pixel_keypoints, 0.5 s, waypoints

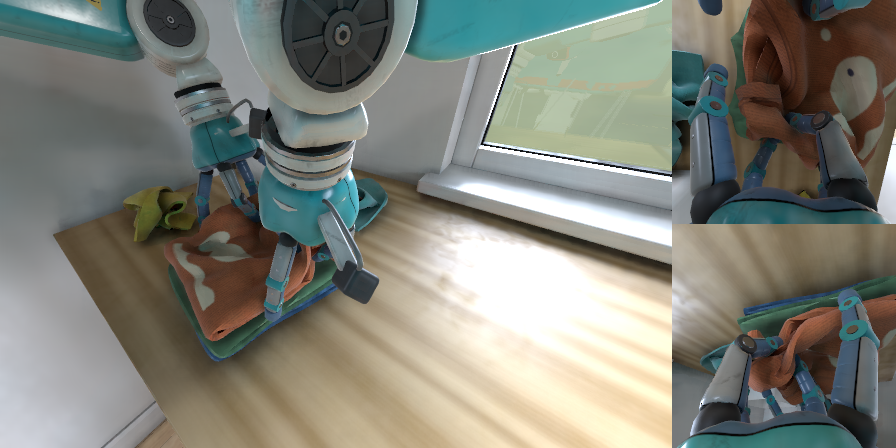R -32 30 275, -10 58 81, -92 -37 15, 5, tips 0 -11 121, 75 0 122, 0 8 119, -75 0 122. L -115 -17 347, 28 86 42, 13 40 -91, 4, tips 0 10 121, 77 0 122, 0 -8 119, -76 0 122. Base. Head 0 35. Camera 270, 0 -82 -58

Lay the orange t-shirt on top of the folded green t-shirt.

R501440650487557574473547567t500517488i501500499m500479485r499500499 L401375582427500558428495545t500482488i500500500m500522484r500500500 B500500500 E500501
